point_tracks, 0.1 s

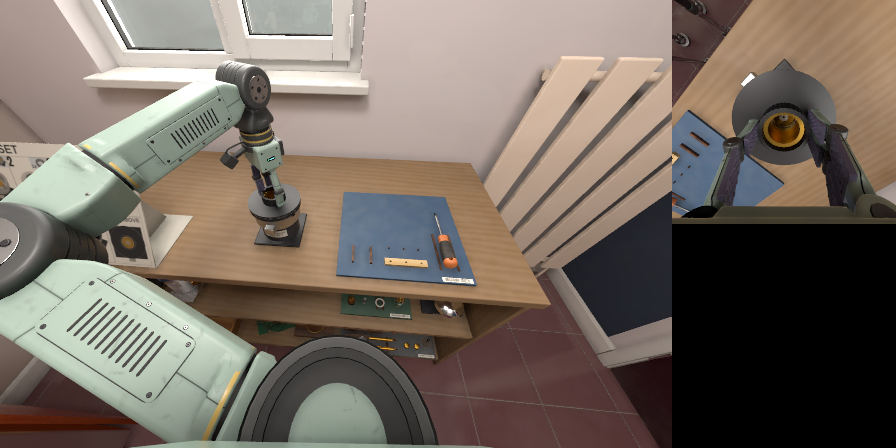R -163 -79 578, -1 67 74, -66 -56 50, 59. Base. Camera 520, 0 -67 -74
0: (260.4, 150.0, 0.489)
1: (279.8, 200.3, 0.558)
2: (264.0, 185.2, 0.597)
base: (0.000, 0.000, 0.000)

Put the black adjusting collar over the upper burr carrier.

0: (260.7, 151.1, 0.491)
1: (278.9, 200.0, 0.563)
2: (265.3, 186.9, 0.597)
